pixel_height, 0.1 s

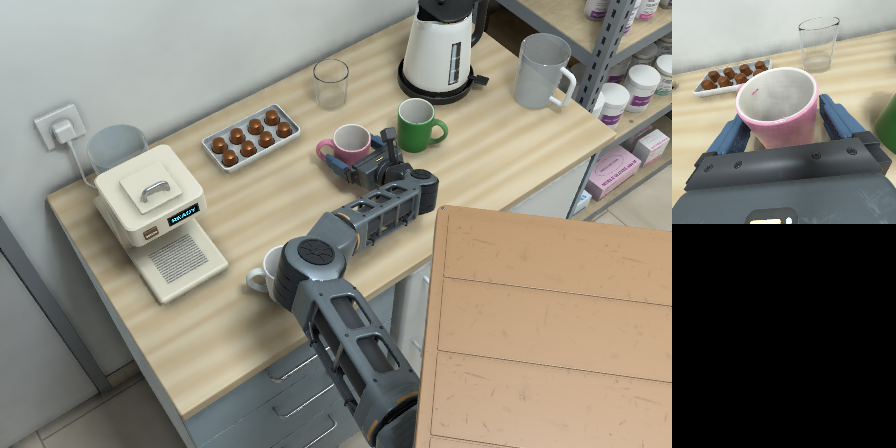R 21 1146 1020, -57 31 76, 80 0 60, 94. Camera 1196, -1 81 59, 100 1 0

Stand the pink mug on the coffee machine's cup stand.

R350150050500500500460
